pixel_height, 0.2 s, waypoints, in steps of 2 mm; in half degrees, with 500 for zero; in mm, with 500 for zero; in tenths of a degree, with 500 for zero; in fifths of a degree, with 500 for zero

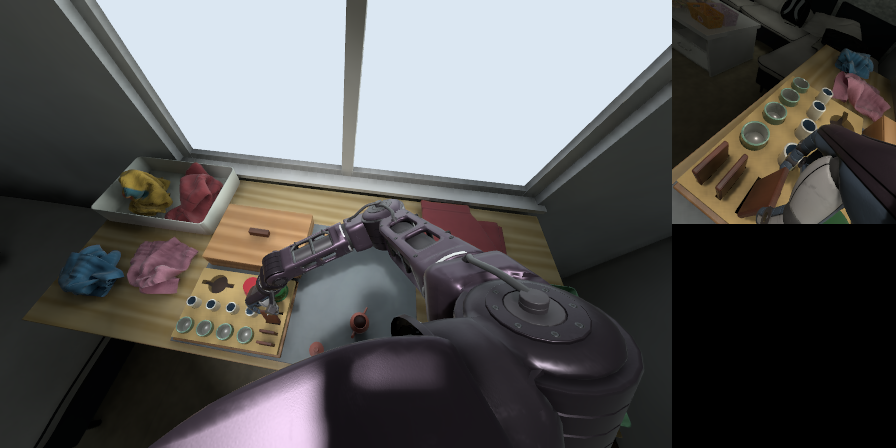R -196 667 133, 19 94 -29, -98 21 6, 26, tips 13 11 104, 12 63 105, 5 37 53, -9 36 47, -18 35 43. Base. Head -21 57. Camera 1509, 0 84 54, 100 0 0

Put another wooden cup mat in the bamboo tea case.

R265313421512500499485t501514498i502486497m500500500r500500500l500500500 B500500500 E501500
